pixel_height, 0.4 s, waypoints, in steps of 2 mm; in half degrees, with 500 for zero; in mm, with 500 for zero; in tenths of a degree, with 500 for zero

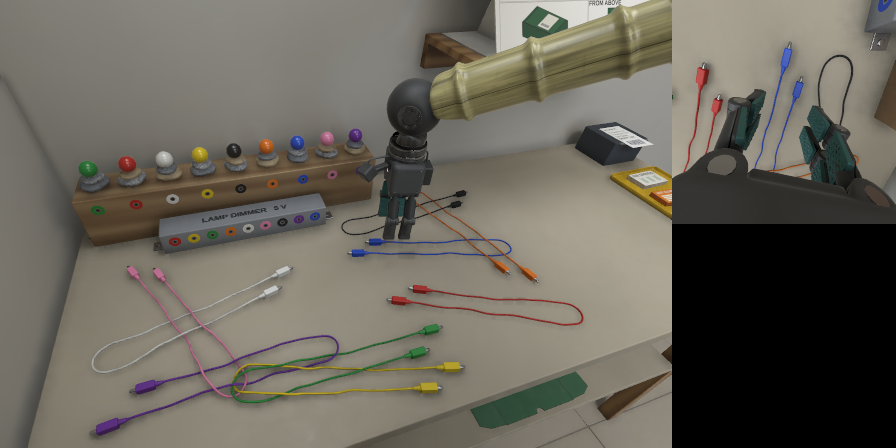R 132 470 555, 0 100 0, -4 0 100, 57. Base. Camera 1351, 2 66 75, 100 -4 0

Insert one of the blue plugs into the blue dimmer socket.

R384237410500499499466 B500500500
